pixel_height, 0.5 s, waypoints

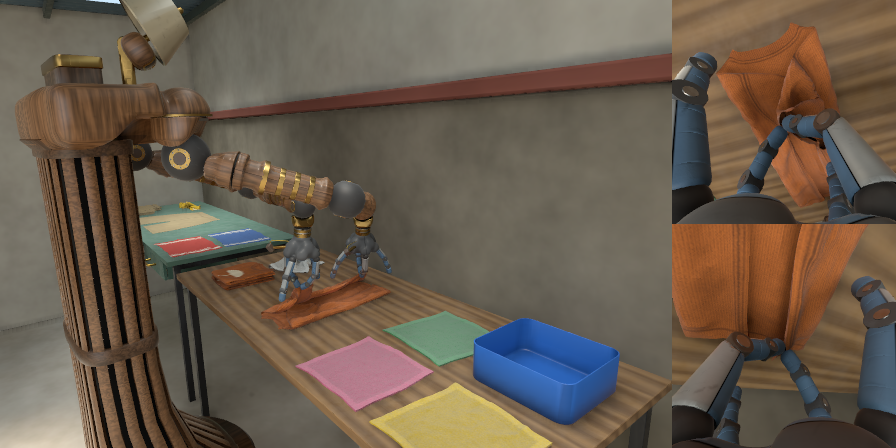R 80 587 1715, -4 97 22, -17 -23 96, 0, tips 0 -12 175, 115 0 177, 0 7 173, -116 0 177. L -141 539 1461, -8 100 4, -89 -9 45, 0, tips 0 11 175, 115 0 177, -1 -8 173, -116 0 177. Base. Camera 649, -1 22 98, 100 4 0

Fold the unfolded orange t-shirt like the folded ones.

R362276046507500501500t500513492i500500500m500485490r500500500 L304296075502500502500t500487492i500500500m501517488r499500499 B500500500
